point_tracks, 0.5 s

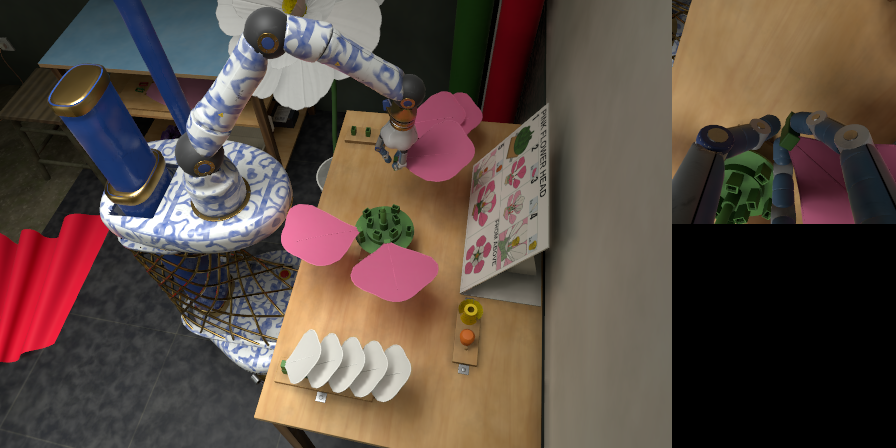R 152 -170 1335, -3 48 88, 98 20 -8, 13, tips 0 -12 147, 14 7 148, -13 7 148. Base. Camera 1933, -11 -56 -82
0: (399.2, 129.1, 1.230)
1: (386.7, 157.4, 1.336)
2: (398.9, 159.6, 1.334)
3: (0.000, -0.012, 0.147)
4: (0.014, 0.007, 0.148)
5: (-0.013, 0.007, 0.148)
base: (0.000, 0.000, 0.000)

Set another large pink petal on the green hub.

0: (407.8, 158.9, 1.151)
1: (397.9, 189.5, 1.254)
2: (406.0, 190.9, 1.251)
3: (0.000, -0.013, 0.147)
4: (0.003, 0.006, 0.143)
5: (-0.002, 0.005, 0.143)
